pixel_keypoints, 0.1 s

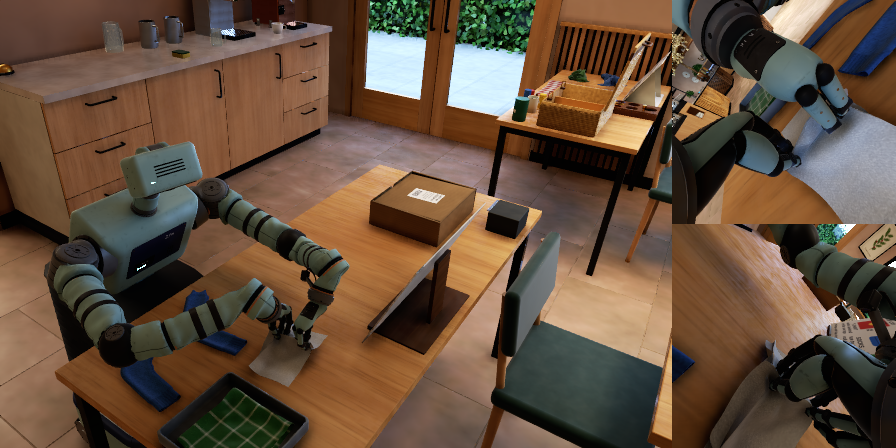R -140 275 1351, -1 87 49, 55 -41 73, 0, tips 13 32 104, 18 44 103, 3 43 106. L -77 294 1319, -1 87 49, 53 -41 74, 0, tips 15 -30 105, 18 -41 105, 4 -40 105. Base. Camera 968, 2 -87 -50

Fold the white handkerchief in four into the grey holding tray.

R441598493441661491447652495t505532482i498484492m501485491 L467614493471670493466677492t503463479i497523486m501511493 B500500500
